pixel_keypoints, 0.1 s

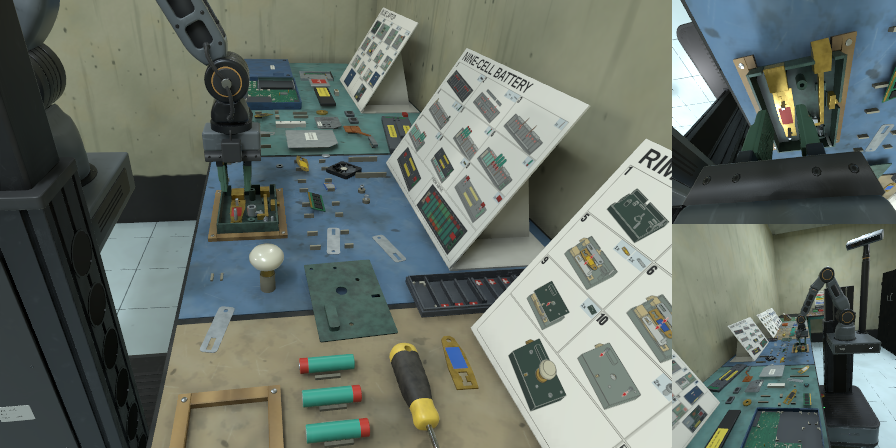R -184 -78 830, -4 86 52, 99 -3 14, 30. Base. Camera 1225, 4 -86 -51

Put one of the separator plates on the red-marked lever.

R394338493385434496413434492 B500500500
